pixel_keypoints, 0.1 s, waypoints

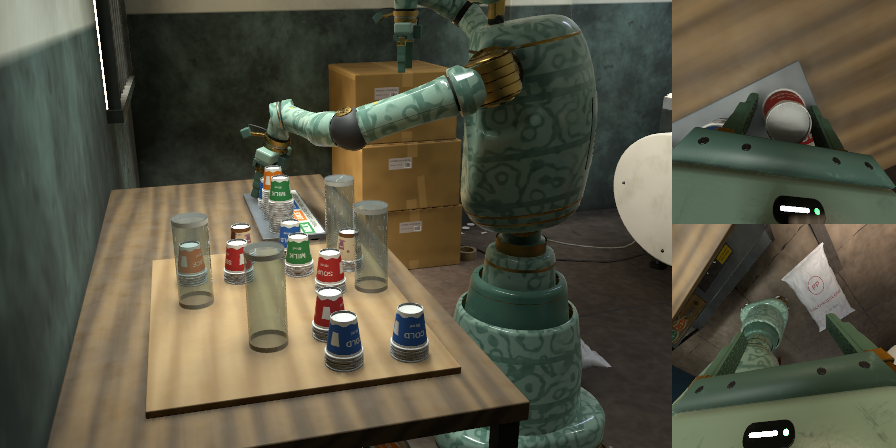R 197 -450 1959, 2 95 31, 26 -31 92, 110. L -192 -92 1813, -29 85 43, 41 -29 86, 69. Base. Camera 519, -2 -95 -31

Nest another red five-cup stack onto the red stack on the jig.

R568199500 L437363493434420493417431493 B500500500
